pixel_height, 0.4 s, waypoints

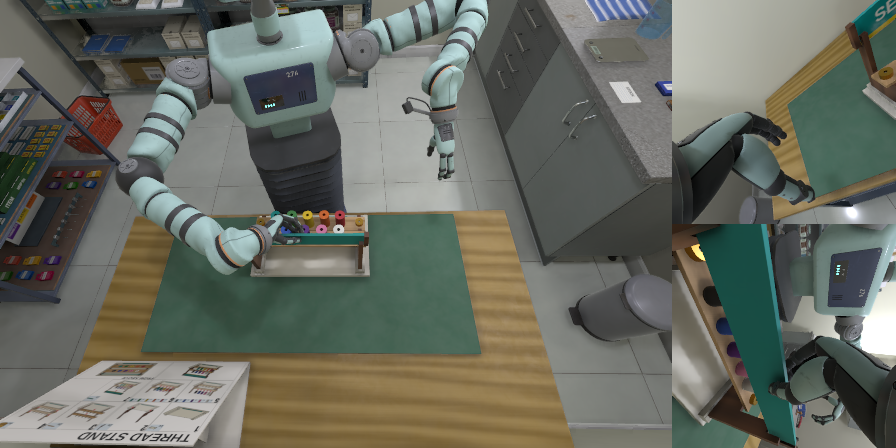R -131 677 334, 63 78 0, 2 -2 100, 3, tips 13 32 104, 17 47 105, 3 48 104. L 231 645 522, 0 100 0, -26 0 97, 68, tips 12 1 105, 18 -79 105, 3 -79 105. Base. Camera 913, -5 88 48, 100 5 0

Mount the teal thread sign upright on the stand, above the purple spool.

R297236231500500500497t502513495i499491496m500495498 L435163268500500500501t500501500i500500500m500500500 B500500500
